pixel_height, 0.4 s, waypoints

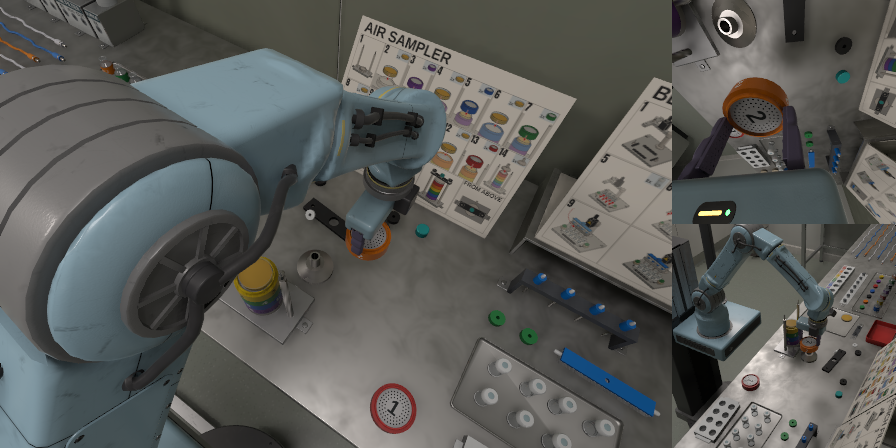R 87 489 311, 1 100 1, 54 -1 84, 61. Base. Camera 664, 3 86 52, 100 -4 0

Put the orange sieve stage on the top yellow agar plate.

R287205259500500500495 B500500500
